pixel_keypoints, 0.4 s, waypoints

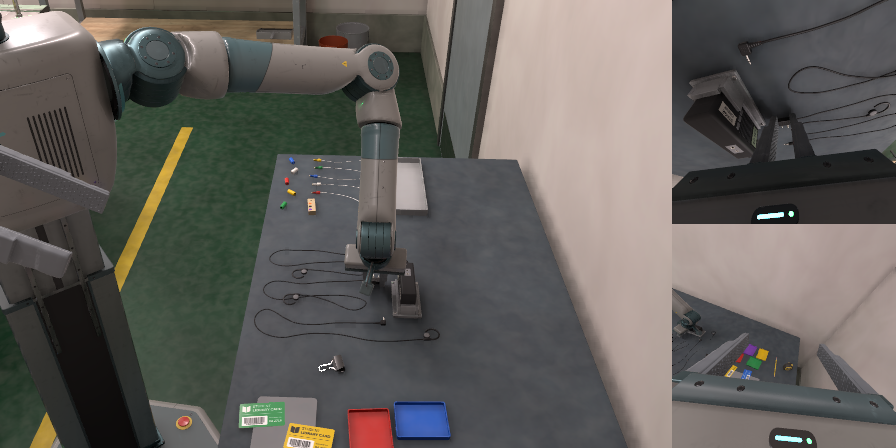R -252 3 609, 89 38 26, 8 42 -90, 128. L 92 132 1474, 5 39 92, -99 -8 9, 22. Camera 1013, 1 -80 -60

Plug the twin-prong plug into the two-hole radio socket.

R126430500262458500216556500 L546514498533565480542565485
